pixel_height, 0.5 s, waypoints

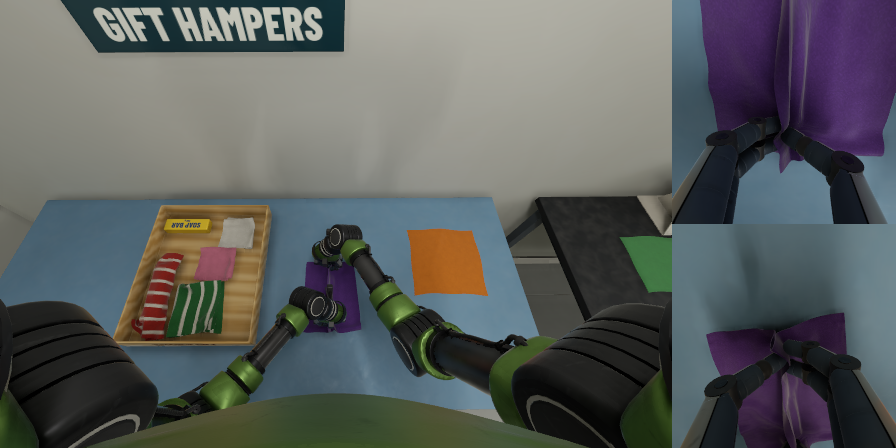R -21 947 369, 10 100 0, 99 -10 -4, 0, tips 0 -6 142, 12 8 145, -12 7 145. L -25 965 182, -10 100 0, 99 10 -2, 0, tips 0 6 142, 12 -7 144, -12 -8 144. Base. Head 0 60. Camera 989, 0 87 49, 100 0 0

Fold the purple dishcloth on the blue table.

R329263056t500505498i500496498m500495498 L327317060t500496499i500504499m500504499 B500500500 E500500
